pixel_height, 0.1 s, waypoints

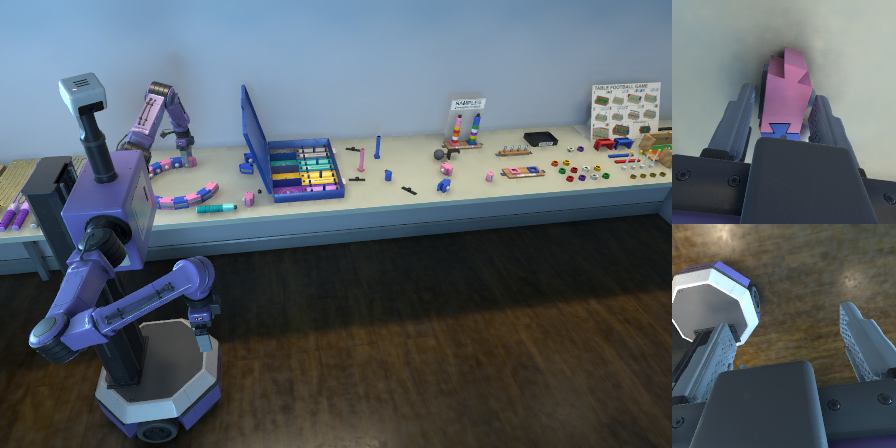R -310 984 750, 0 100 0, 16 0 -99, 94. L -692 1190 1934, 0 100 0, -2 0 -100, 50. Base. Camera 1234, 2 63 77, 100 -3 0

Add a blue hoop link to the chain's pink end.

R206330250500500500500 L186153065 B499500500
